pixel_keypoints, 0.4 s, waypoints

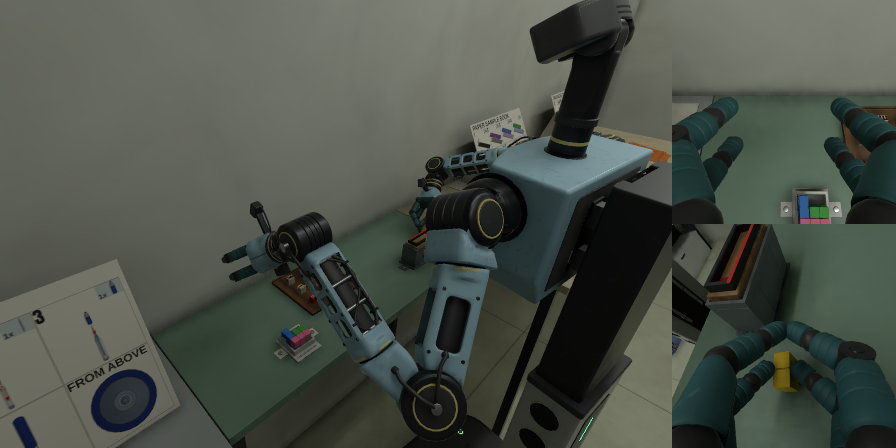R 276 5 1263, -32 87 -38, -79 -2 62, 0, tips 19 -4 131, 19 9 131, -19 13 131, -19 -16 131. L -175 71 801, -57 23 79, 72 -33 61, 71, tips 19 44 131, 19 -43 131, -19 -44 131, -19 44 131. Base. Camera 688, 2 -86 -51

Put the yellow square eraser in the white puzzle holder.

R593450496t500505498i500494498m500496498r500505498 L440535500433537502393565498t500500500i500500500m500500500r500500500 B500500500
